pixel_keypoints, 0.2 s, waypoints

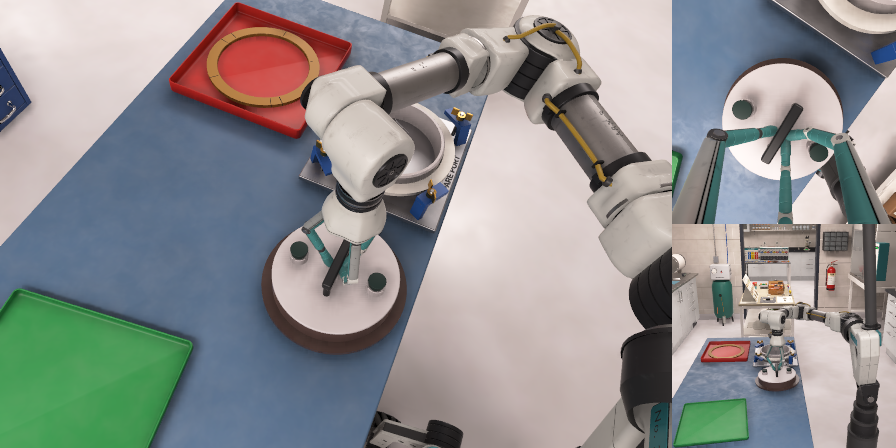R 8 67 797, -10 51 85, 92 38 -12, 8, tips 0 -17 198, 5 6 196, -4 6 196. Base. Camera 794, 10 -51 -85

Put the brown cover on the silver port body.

R522463457500521464523535462t500527490i483481490m516481490 B500500500
